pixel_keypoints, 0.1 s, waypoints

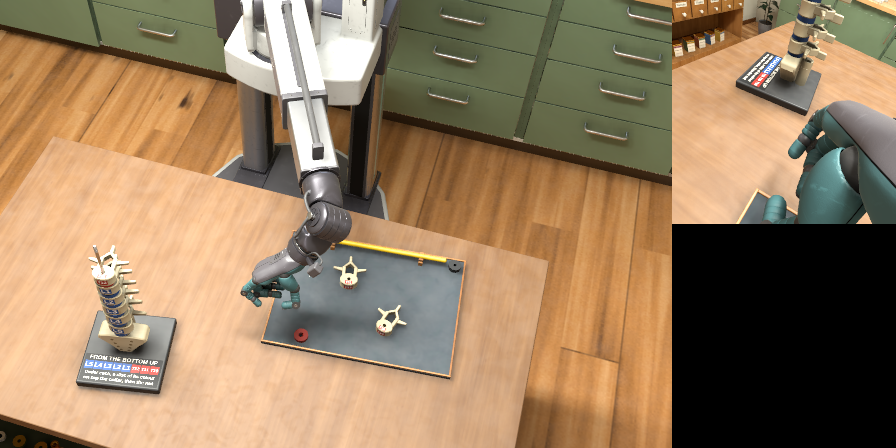R -128 170 1744, -1 86 52, -99 -6 8, 20, tips 16 21 105, 17 75 105, 7 36 87, -9 31 78, -18 32 70. Base. Camera 1615, 3 -60 -80

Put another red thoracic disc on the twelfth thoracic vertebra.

R445562510457635511435633510t500500500i500500500m499500499r499500499l500501501 B500500500
